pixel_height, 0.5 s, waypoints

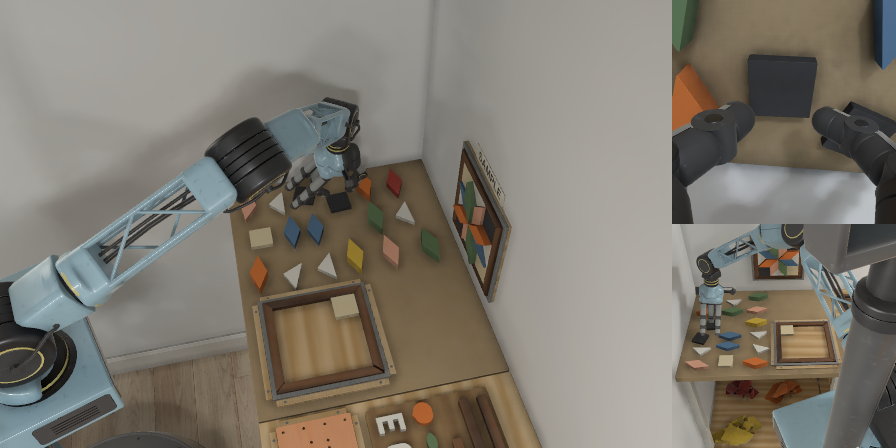R -44 1312 1258, -4 99 13, -97 0 -26, 41, tips 0 -33 176, 30 123 159, 0 31 178, -30 123 158. Base. Camera 1376, -3 76 65, 100 4 0

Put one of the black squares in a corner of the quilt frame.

R336196033500499500501t500500500i500502498m500500500r500502499
